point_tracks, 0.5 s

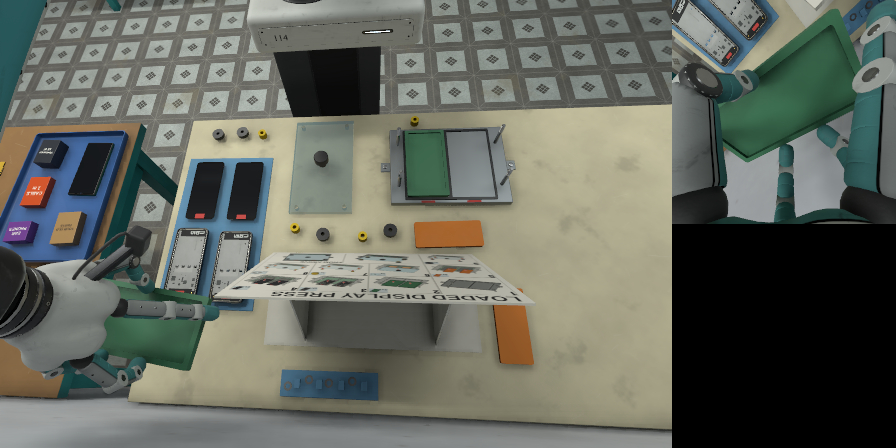R -256 127 444, 9 39 92, -18 91 -37, 80, tips 0 -50 147, 100 -33 140, 25 39 146, -25 39 146, -100 -32 140. Base. Camera 739, -10 -39 -92
0: (48.6, 308.4, 0.335)
1: (143.4, 286.2, 0.463)
2: (111.6, 368.0, 0.426)
3: (0.000, -0.050, 0.147)
4: (0.100, -0.033, 0.140)
5: (0.025, 0.039, 0.146)
6: (-0.025, 0.039, 0.146)
7: (-0.100, -0.032, 0.140)
base: (0.000, 0.000, 0.000)

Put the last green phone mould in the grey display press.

0: (158.2, 229.5, 0.345)
1: (219.5, 233.7, 0.471)
2: (198.9, 297.8, 0.440)
3: (0.000, -0.035, 0.143)
4: (0.100, -0.032, 0.141)
5: (0.021, 0.029, 0.144)
6: (-0.021, 0.028, 0.144)
7: (-0.099, -0.032, 0.141)
